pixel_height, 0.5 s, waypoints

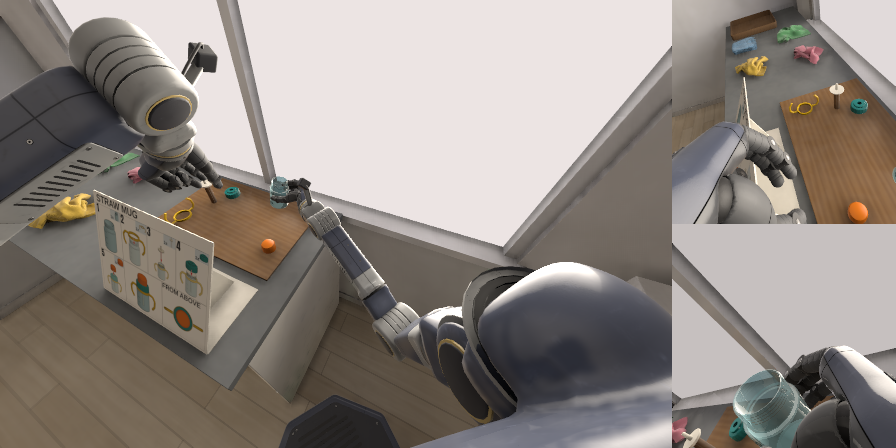R -179 443 583, -90 24 35, 36 0 93, 53, tips 15 14 124, 21 82 126, 4 83 125, -13 80 121, -27 78 109. L -244 245 357, 16 92 35, 94 -4 -34, 28, tips 15 -26 124, 24 -68 125, 6 -69 125, -10 -40 66, -22 -39 59. Base. Head -27 45. Camera 618, 0 71 70, 100 0 0

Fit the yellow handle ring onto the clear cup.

R266128377500500500485t501523496i500486499m500492499r500499500l500500500 L206180373500500500501t500501501i500500500m500500500r500500500l500500500 B500500500
